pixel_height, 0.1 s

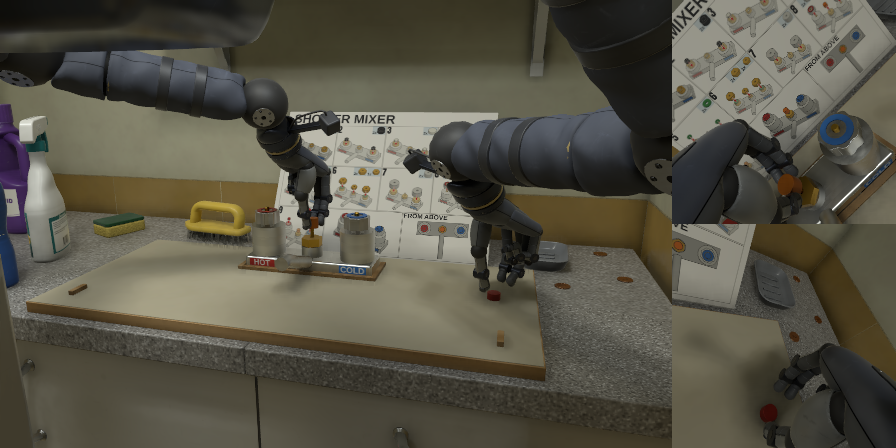R 228 285 753, 0 100 0, 83 0 56, 32, tips 15 23 125, 23 70 125, 6 70 125, -10 40 66, -21 39 60. L -42 231 903, 0 100 0, -49 0 -87, 14, tips 15 -29 124, 24 -58 125, 6 -59 125, -10 -43 56, -22 -42 51. Camera 335, 0 26 97, 100 1 0

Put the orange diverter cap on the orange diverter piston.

R495277049500500500499t500500499i500500500m500500500l500500500 L312218103500500500486t500494499i500503499m500503499r500500500l501500500
